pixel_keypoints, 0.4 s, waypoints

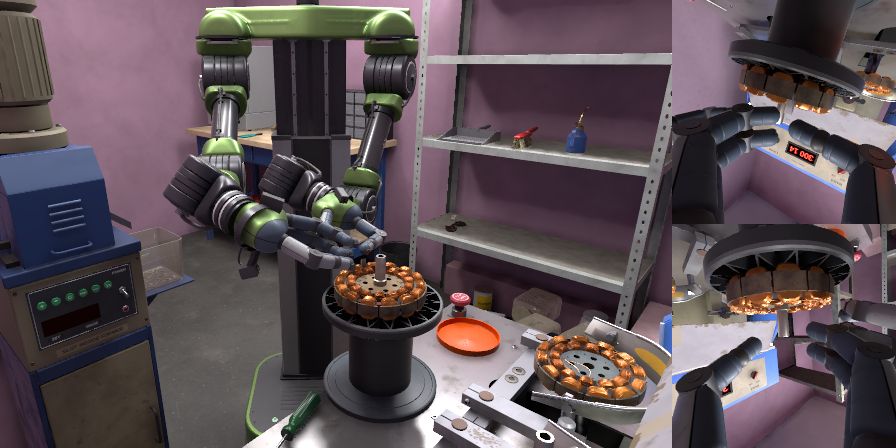R 8 42 663, 93 33 18, -7 -32 94, 44, tips 0 -31 146, 12 30 147, -12 30 146. L 38 44 738, 32 55 -77, 91 6 42, 8, tips 0 13 130, 12 -12 131, -12 -12 131. Camera 480, 0 -94 -33

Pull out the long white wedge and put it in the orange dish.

R424502500506557497503530503t500500500i500501500m500500500 L501487489536550490518549487t500500500i500500500m500500500
